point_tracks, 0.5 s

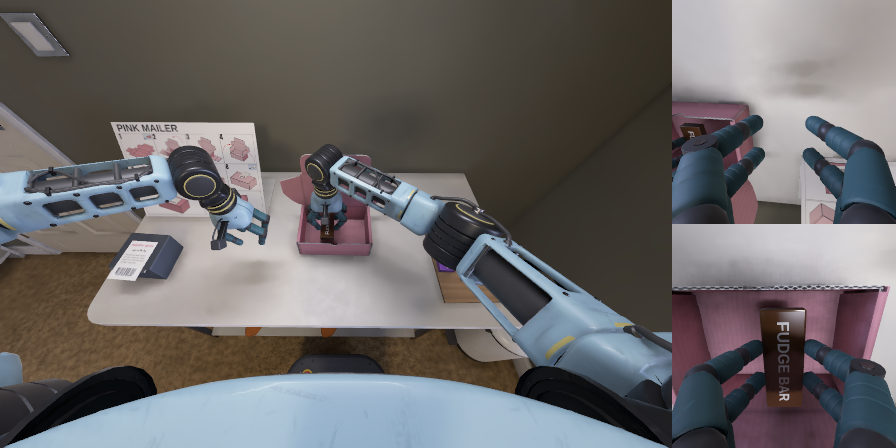R -25 -7 679, 0 57 82, -100 -2 1, 36, tips 18 -26 130, 19 26 130, -19 26 130, -19 -26 130. L -211 26 558, 9 50 86, -100 4 8, 40, tips 18 28 131, 19 -28 131, -19 -28 131, -19 28 131. Base. Head 0 55. Camera 635, 0 -57 -82
0: (325.2, 193.8, 0.581)
1: (335.8, 220.9, 0.679)
2: (317.5, 220.6, 0.679)
3: (0.018, -0.026, 0.130)
4: (0.019, 0.026, 0.130)
5: (-0.019, 0.026, 0.130)
6: (-0.019, -0.026, 0.130)
10: (225.8, 206.6, 0.454)
11: (238.9, 233.9, 0.560)
12: (262.0, 233.1, 0.556)
13: (0.018, 0.028, 0.131)
14: (0.019, -0.028, 0.131)
15: (-0.019, -0.028, 0.131)
16: (-0.019, 0.028, 0.131)
base: (0.000, 0.000, 0.000)
head: (0.000, 0.962)

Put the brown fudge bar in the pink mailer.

0: (326.0, 207.7, 0.632)
1: (333.4, 230.8, 0.731)
2: (320.9, 230.6, 0.731)
3: (0.018, -0.024, 0.130)
4: (0.019, 0.021, 0.130)
5: (-0.019, 0.022, 0.130)
6: (-0.019, -0.021, 0.130)
10: (225.7, 206.6, 0.454)
11: (238.9, 233.9, 0.560)
12: (261.9, 233.1, 0.556)
16: (-0.019, 0.027, 0.131)
head: (-0.003, 0.961)
